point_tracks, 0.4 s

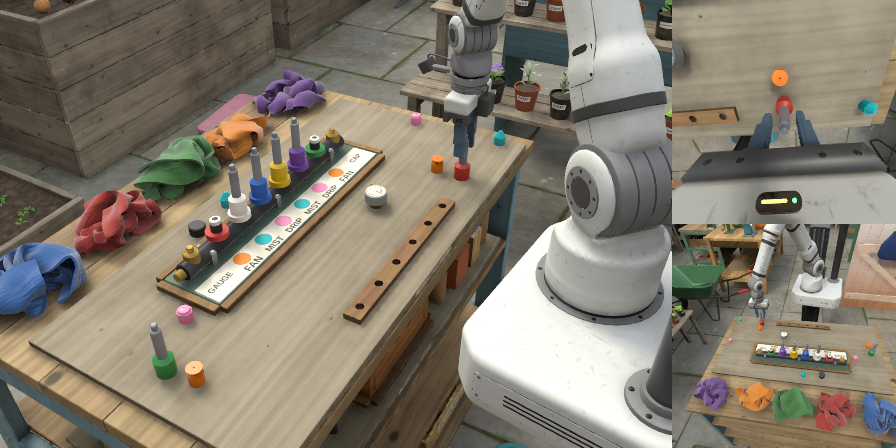R 243 -148 1284, 4 80 60, 52 -53 66, 34. Base. Camera 752, -4 -80 -61
0: (467.7, 86.8, 1.212)
1: (457.4, 151.3, 1.266)
2: (468.6, 138.4, 1.302)
base: (0.000, 0.000, 0.000)

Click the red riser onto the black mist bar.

0: (467.8, 87.6, 1.213)
1: (460.9, 147.9, 1.279)
2: (465.1, 143.0, 1.292)
